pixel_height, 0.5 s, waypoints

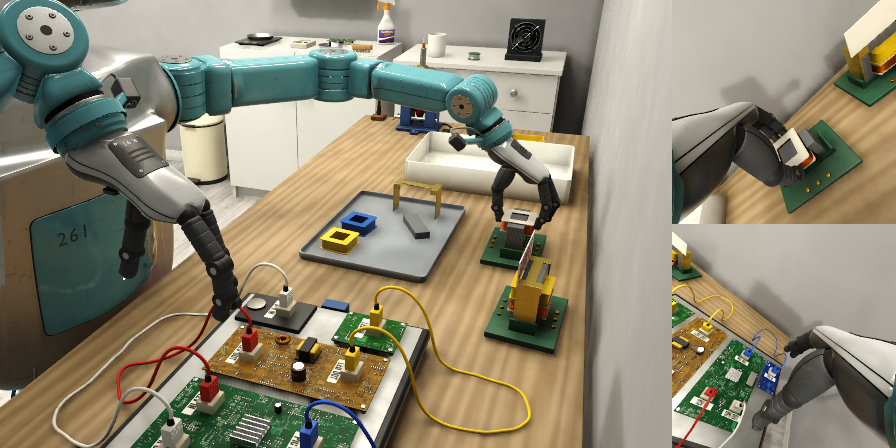R -144 281 474, 0 100 0, 87 0 -49, 96, tips 15 -12 123, 21 106 124, 4 106 125. L 317 448 968, 0 100 0, -92 0 40, 49, tips 15 -15 124, 21 -79 125, 4 -79 125. Base. Camera 516, 0 43 90, 100 0 0

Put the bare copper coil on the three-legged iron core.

R175281235 L517223056500500500485t501480496i500513498m500507498 B500500500
